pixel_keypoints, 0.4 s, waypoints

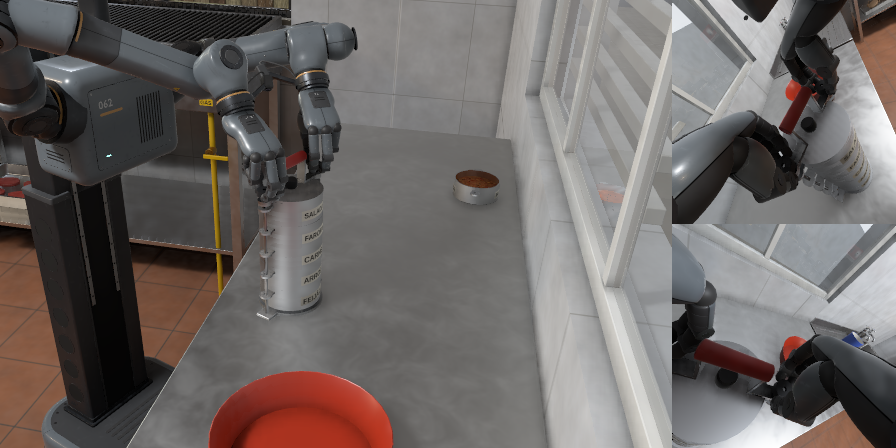R -123 -61 1149, -4 88 48, 61 40 -68, 20, tips 16 29 123, 25 65 124, 6 65 124, -13 41 57. L -42 -117 1258, -3 88 48, -36 -46 81, 20, tips 17 -28 123, 25 -65 124, 6 -65 124, -13 -41 58. Base. Camera 764, 3 -88 -47

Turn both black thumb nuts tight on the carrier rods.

R429349500427443496431452502t502515496i500494499m500493498r500501499 L478317500475403495479411505t500483495i500507498m500510496r500498498 B500500500
